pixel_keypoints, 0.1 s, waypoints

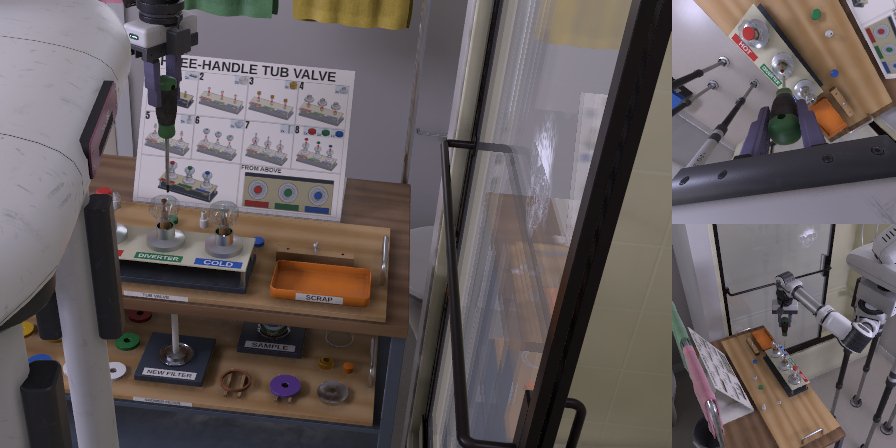R -268 -201 1296, -7 86 51, 55 -39 73, 31. Base. Camera 1700, 7 -85 -52

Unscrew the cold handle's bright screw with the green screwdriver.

R333193500323307509349304492 B501499500
